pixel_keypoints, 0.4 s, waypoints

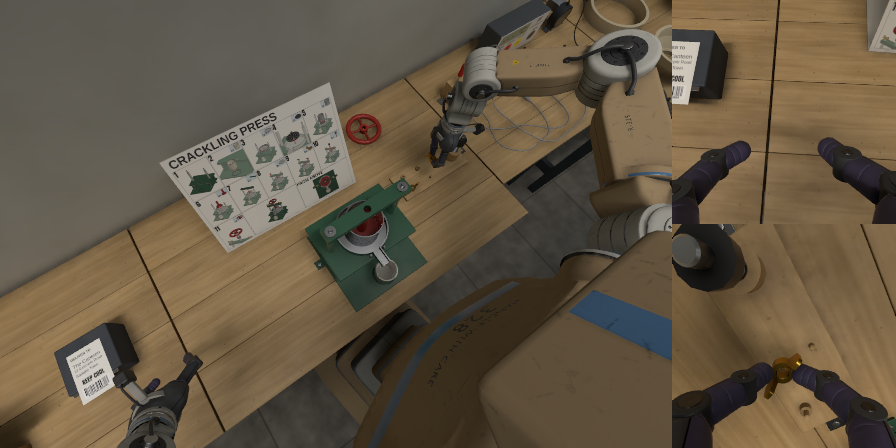R 279 -190 901, -1 33 94, 3 94 -33, 14, tips 0 -17 146, 0 14 147. L -308 277 591, -33 -7 94, 77 -59 22, 52, tips 0 35 146, 0 -34 147. Base. Camera 855, 1 -34 -94

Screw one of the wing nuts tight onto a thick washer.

R588363399572402409578409416t500505499i500494497 L323779500353698501316741499t500500500i500499500 B500500500
